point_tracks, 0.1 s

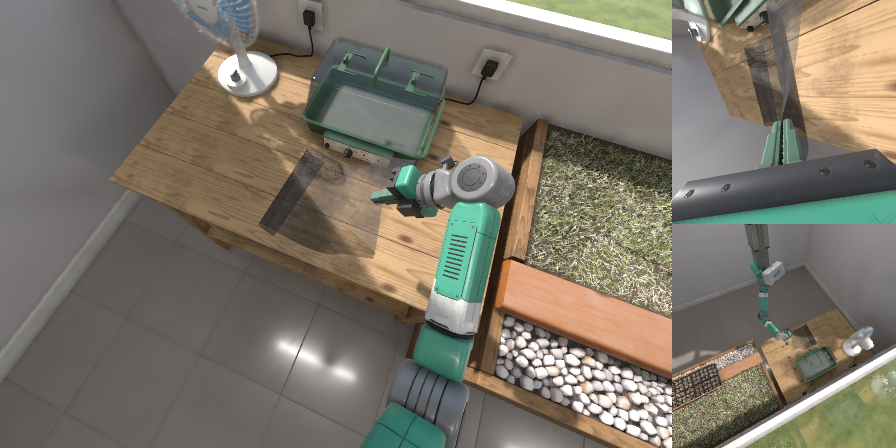R 94 -58 611, -62 3 78, 68 51 53, 2. Base. Camera 724, 0 -36 -93
0: (424.5, 190.6, 0.517)
1: (374.2, 194.2, 0.605)
2: (380.1, 199.7, 0.617)
base: (0.000, 0.000, 0.000)

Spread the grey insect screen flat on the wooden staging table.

0: (432.2, 205.8, 0.552)
1: (382.9, 206.2, 0.639)
2: (389.1, 211.9, 0.652)
